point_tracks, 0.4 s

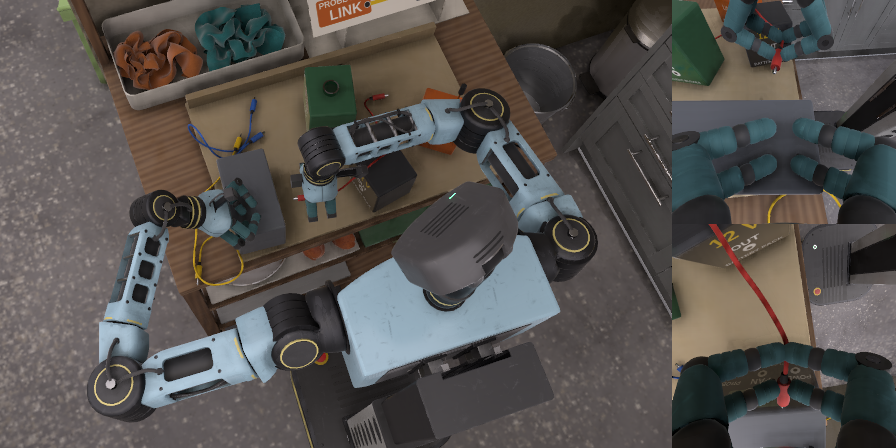R -38 -52 1371, -6 32 94, 17 94 -31, 0, tips 19 -5 108, 19 6 108, -19 10 108, -19 -11 108. L -158 -19 1339, 71 1 70, 27 92 -30, 12, tips 19 14 109, 19 -14 109, -19 -14 109, -19 14 109. Base. Camera 2285, 7 -33 -94
0: (318.4, 174.1, 1.258)
1: (315.4, 192.8, 1.374)
2: (317.0, 202.0, 1.368)
3: (0.019, -0.005, 0.108)
4: (0.019, 0.006, 0.108)
5: (-0.019, 0.010, 0.108)
6: (-0.019, -0.011, 0.108)
10: (202.9, 211.8, 1.255)
11: (256.7, 220.6, 1.335)
12: (252.8, 205.9, 1.344)
13: (0.019, 0.014, 0.109)
14: (0.019, -0.014, 0.109)
15: (-0.019, -0.014, 0.109)
16: (-0.019, 0.014, 0.109)
base: (0.000, 0.000, 0.000)

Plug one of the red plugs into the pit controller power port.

0: (310.9, 193.0, 1.311)
1: (307.2, 209.6, 1.427)
2: (310.3, 218.4, 1.421)
3: (0.019, 0.002, 0.103)
4: (0.019, -0.005, 0.100)
5: (-0.019, 0.000, 0.100)
6: (-0.019, 0.000, 0.100)
10: (202.8, 212.3, 1.258)
11: (256.7, 220.9, 1.337)
12: (252.7, 206.1, 1.346)
15: (-0.019, -0.015, 0.110)
16: (-0.019, 0.016, 0.112)
